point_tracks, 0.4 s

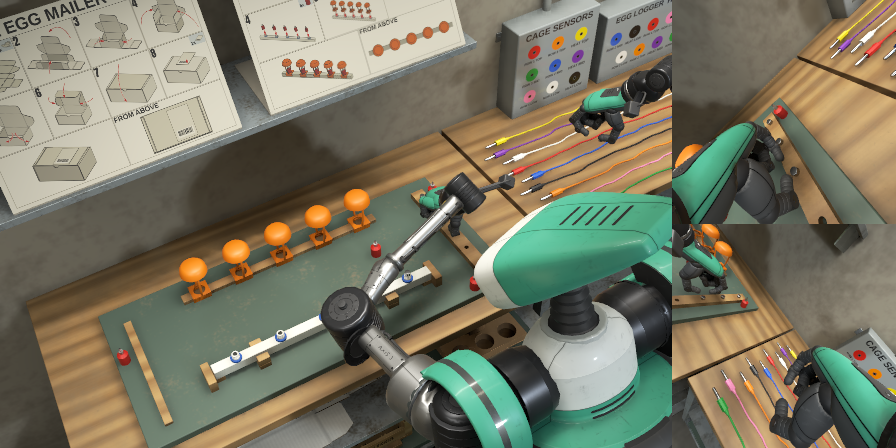R 542 -179 1688, 7 70 71, -80 -39 46, 10, tips 17 30 106, 18 65 108, 6 44 74, -10 40 66, -21 39 60. L 240 4 1736, 8 70 71, 34 66 -68, 10, tips 18 -29 106, 17 -65 108, 7 -44 74, -10 -40 66, -22 -39 59. Base. Camera 1306, -9 -70 -71
0: (601.9, 91.6, 1.602)
1: (599.1, 140.3, 1.681)
2: (585.9, 135.5, 1.695)
3: (0.017, 0.030, 0.106)
4: (0.018, 0.065, 0.108)
5: (0.006, 0.044, 0.074)
6: (-0.010, 0.040, 0.066)
7: (-0.021, 0.039, 0.060)
10: (446.8, 184.4, 1.650)
11: (448.6, 229.5, 1.726)
12: (442.7, 220.4, 1.746)
13: (0.018, -0.029, 0.106)
14: (0.017, -0.065, 0.108)
15: (0.007, -0.044, 0.074)
16: (-0.010, -0.040, 0.066)
17: (-0.022, -0.039, 0.059)
base: (0.000, 0.000, 0.000)

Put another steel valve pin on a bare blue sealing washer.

0: (601.9, 91.7, 1.603)
1: (599.1, 140.4, 1.682)
2: (585.8, 135.6, 1.695)
4: (0.018, 0.064, 0.108)
6: (-0.010, 0.040, 0.065)
10: (449.7, 190.5, 1.662)
11: (451.3, 234.8, 1.738)
12: (445.5, 226.0, 1.758)
14: (0.017, -0.064, 0.108)
17: (-0.021, -0.039, 0.059)
